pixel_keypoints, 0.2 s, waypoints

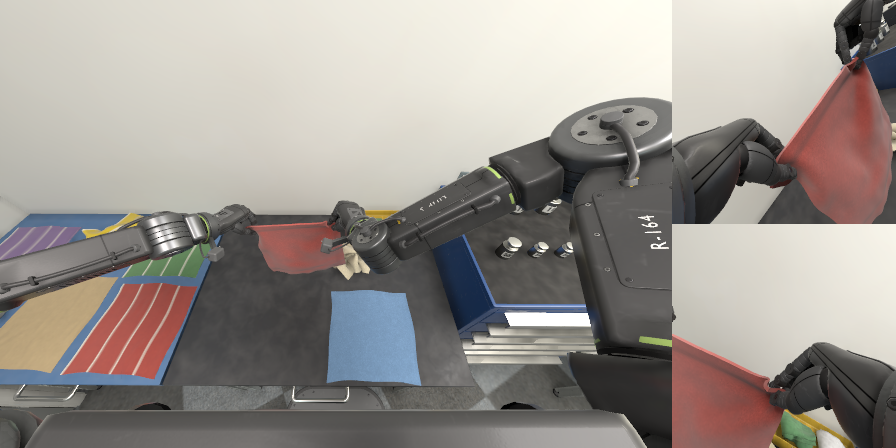R -4 -3 559, -35 29 89, -1 -95 31, 0, tips 13 30 105, 22 40 105, 5 39 105, -9 36 47, -18 35 43. L -211 14 580, 24 41 88, -41 86 -30, 0, tips 12 -33 106, 20 -43 106, 4 -42 106, -8 -36 47, -18 -35 43. Base. Head 0 50. Camera 1529, 0 -64 -77

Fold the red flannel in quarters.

R519471514499502511498490511t501520493i495491496m499492495r500500500l500500500 L390469470414507485417492490t502480492i497510496m500508495r500500500l500500500 B500500500 E501500
